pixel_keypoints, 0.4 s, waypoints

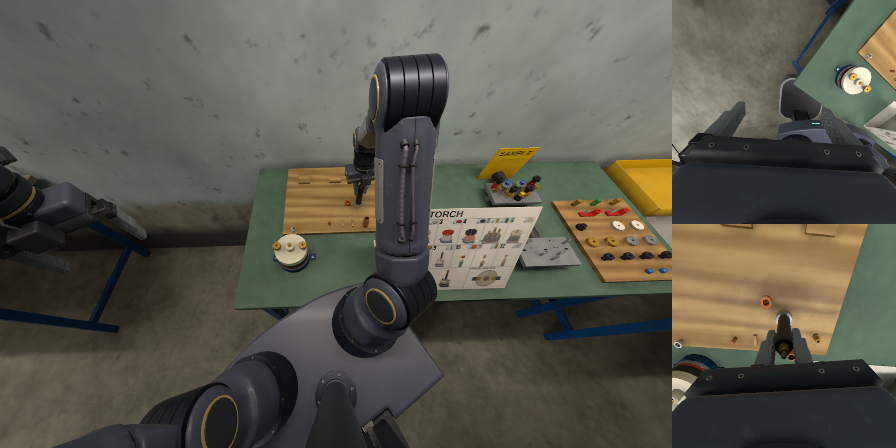R 88 -121 815, 0 51 86, 98 -17 11, 22. L -408 42 389, 0 52 86, 85 -45 27, 110. Base. Head -32 59. Camera 765, 0 -51 -86

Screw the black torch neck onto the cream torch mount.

R515412423509455427515446439 L181476498306509499222563499 B500500500 E500500
